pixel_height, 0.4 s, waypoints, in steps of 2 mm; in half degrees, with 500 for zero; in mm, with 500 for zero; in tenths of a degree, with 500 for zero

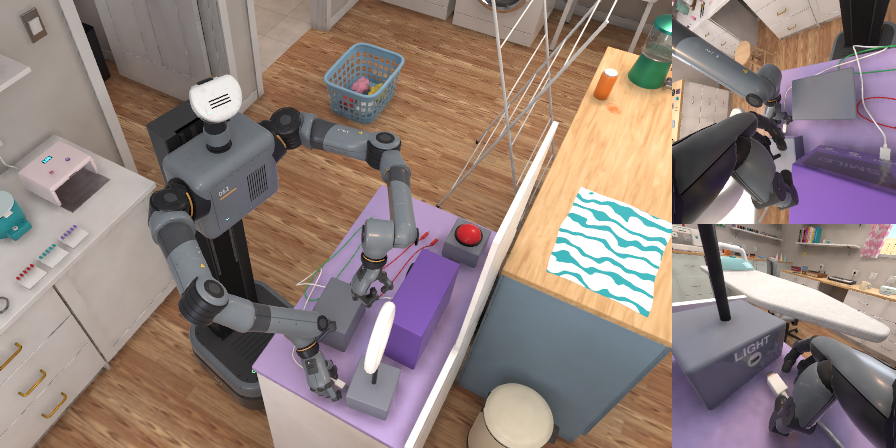R 11 1570 669, 48 88 0, 1 -1 -100, 20, tips 17 21 107, 26 72 109, 6 44 75, -13 40 67. L 119 1304 803, 53 84 -12, 82 -47 33, 16, tips 17 -24 107, 26 -68 109, 6 -44 75, -13 -40 67. Base. Camera 2421, 0 78 63, 100 -1 0

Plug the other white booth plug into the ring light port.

R336384427500500500501t500500500i500500500m500500500r500500500 L377296558500500500501t500500500i500500500m500500500r500499500 B500500500
